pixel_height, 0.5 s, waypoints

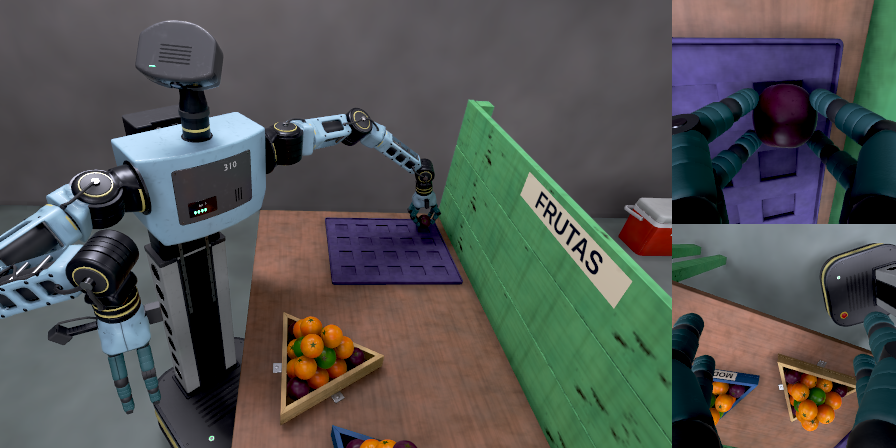R -274 604 413, 0 100 0, -44 0 90, 112, tips 19 -66 131, 19 66 131, -19 66 131, -19 -66 131. L 404 873 1285, 21 97 11, 97 -22 8, 35, tips 19 26 131, 19 -26 131, -19 -25 131, -19 26 131. Base. Camera 928, 5 58 81, 100 -8 0

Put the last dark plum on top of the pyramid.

R136365325500500500500 L420210135500500500485t500495499i500509498m500509498r500490498 B500500500
